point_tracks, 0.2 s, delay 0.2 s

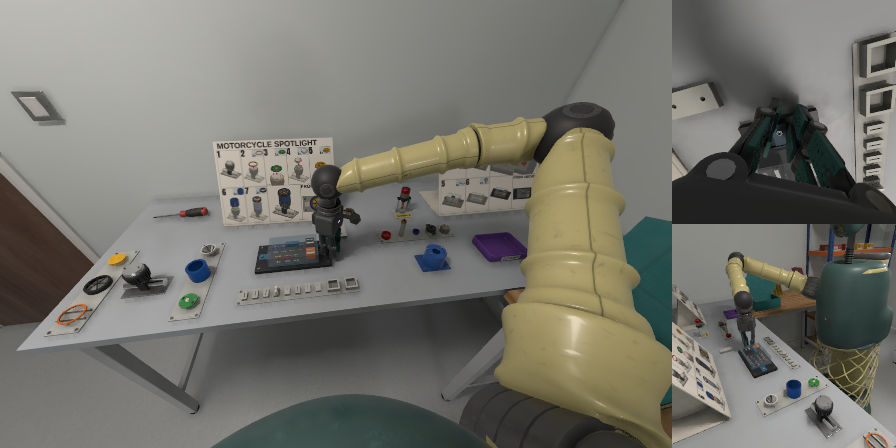R -17 77 700, 0 78 63, -40 58 -71, 18. Base. Head -20 39. Camera 534, 0 -78 -63
0: (328.6, 217.1, 0.625)
1: (332.0, 243.8, 0.714)
2: (326.9, 251.7, 0.687)
base: (0.000, 0.000, 0.000)
head: (-0.350, 0.680)

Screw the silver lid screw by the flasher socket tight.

0: (328.7, 213.8, 0.638)
1: (327.5, 240.3, 0.727)
2: (331.7, 248.0, 0.699)
